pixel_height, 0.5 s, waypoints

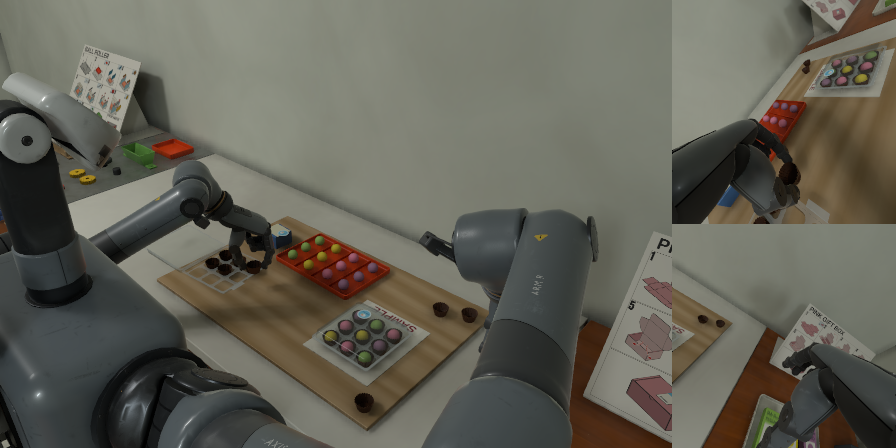R 230 508 583, -1 100 0, 81 1 59, 96, tips 17 -13 122, 29 106 123, 6 107 125, -18 107 121. L -178 673 1035, 0 100 0, -96 0 -29, 16, tips 16 -22 123, 25 -65 125, 6 -44 71, -13 -41 63. Camera 750, 0 49 87, 100 1 0

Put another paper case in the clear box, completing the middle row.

R515342242 L235257067500500500497t501498500i500503499m500500500r500500500
